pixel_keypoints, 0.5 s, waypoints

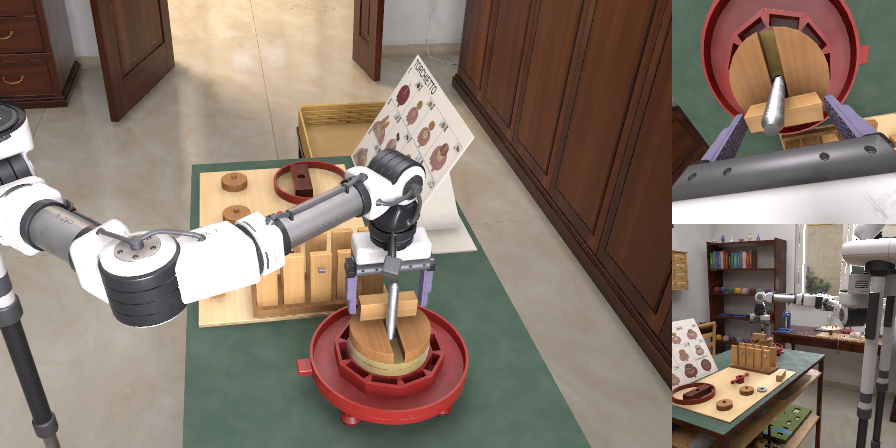R 80 119 1099, -1 82 57, -99 9 -14, 102. Base. Camera 858, 2 -83 -56

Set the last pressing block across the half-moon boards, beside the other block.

R552496489586586490509597490
